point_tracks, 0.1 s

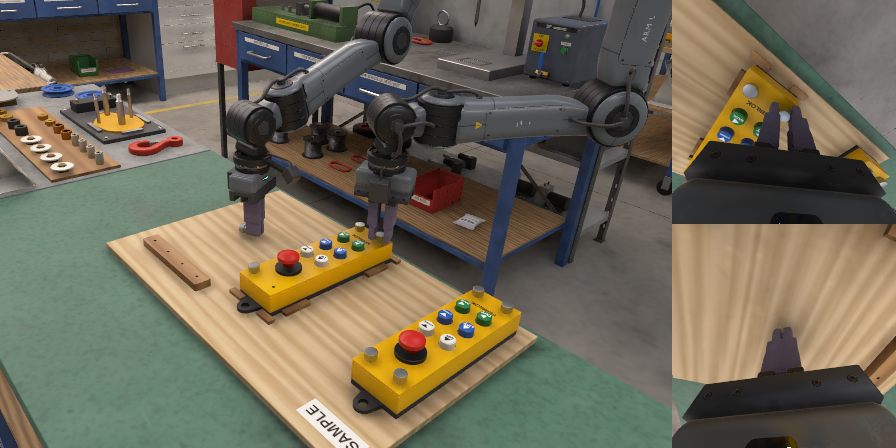R -155 7 1109, -3 89 46, -35 42 -84, 2. L 79 14 1027, -5 88 47, 94 20 -27, 16. Base. Camera 565, 5 -88 -47
0: (251.9, 168.7, 1.053)
1: (256.6, 224.5, 1.118)
2: (251.2, 229.4, 1.099)
10: (385.6, 168.6, 0.970)
11: (389.6, 233.1, 1.022)
12: (369.9, 229.1, 1.032)
base: (0.000, 0.000, 0.000)

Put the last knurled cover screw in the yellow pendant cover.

0: (251.0, 156.9, 1.042)
1: (255.6, 214.1, 1.105)
2: (250.6, 218.5, 1.089)
10: (385.2, 170.5, 0.971)
11: (383.0, 235.3, 1.020)
12: (375.0, 230.8, 1.033)
